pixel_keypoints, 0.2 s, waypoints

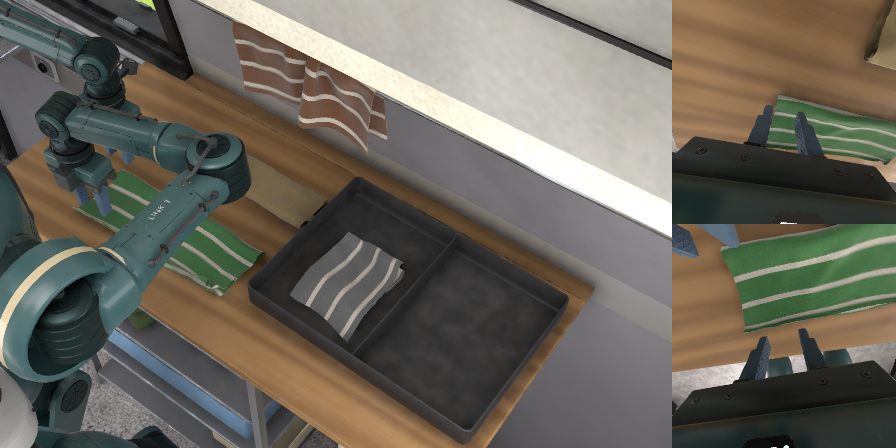R -421 -37 1600, 4 63 77, 85 38 -36, 41. L -396 -132 1681, 0 67 74, 83 41 -38, 31. Base. Camera 1290, 0 -63 -78

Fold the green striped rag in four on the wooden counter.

R235392511242452511265473509 L274319504296402503276385504 B500500500
